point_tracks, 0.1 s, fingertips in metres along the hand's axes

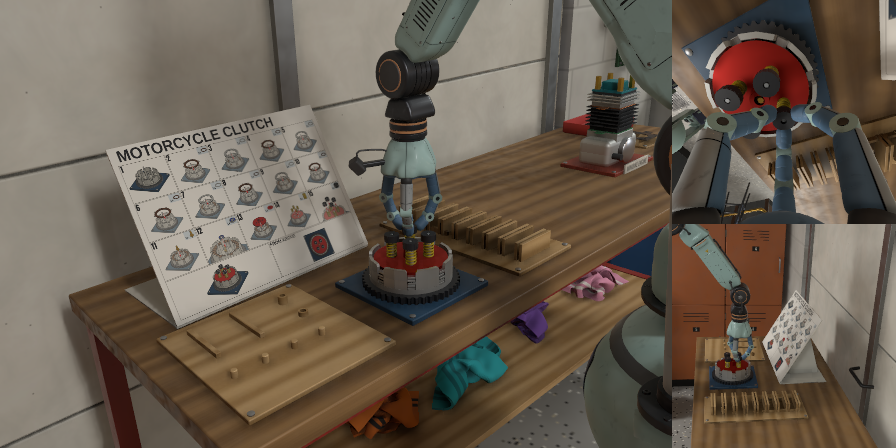R 124 0 1044, 6 93 37, 20 -37 91, 18, tips 0 -17 146, 15 8 146, -15 8 146. Base. Camera 1334, -6 -93 -37
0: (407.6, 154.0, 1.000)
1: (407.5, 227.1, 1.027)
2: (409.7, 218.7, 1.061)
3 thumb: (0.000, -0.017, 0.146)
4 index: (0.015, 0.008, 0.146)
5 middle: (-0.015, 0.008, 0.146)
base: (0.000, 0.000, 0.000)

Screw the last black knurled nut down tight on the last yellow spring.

0: (406.8, 153.3, 1.000)
1: (404.0, 224.3, 1.036)
2: (411.9, 220.1, 1.052)
3 thumb: (0.000, -0.006, 0.141)
4 index: (0.002, 0.001, 0.139)
5 middle: (-0.003, 0.000, 0.139)
